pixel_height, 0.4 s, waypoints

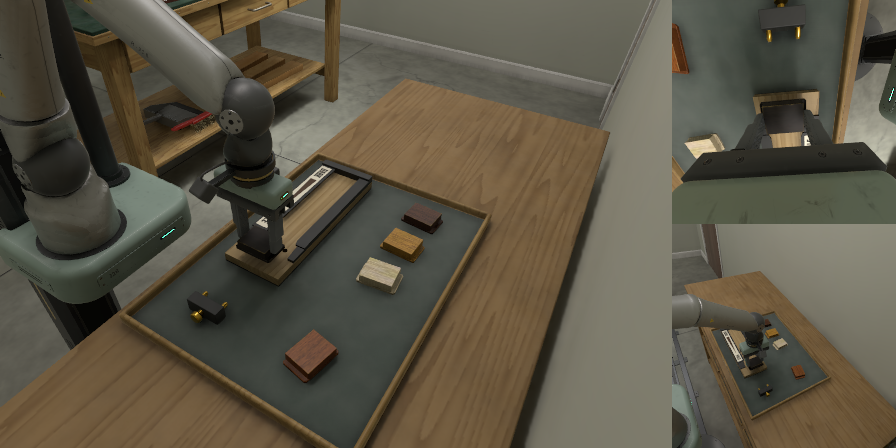R -110 505 549, 0 100 0, -85 0 52, 55. Camera 578, 2 65 76, 100 -3 0

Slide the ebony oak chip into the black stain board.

R261247048500500500490
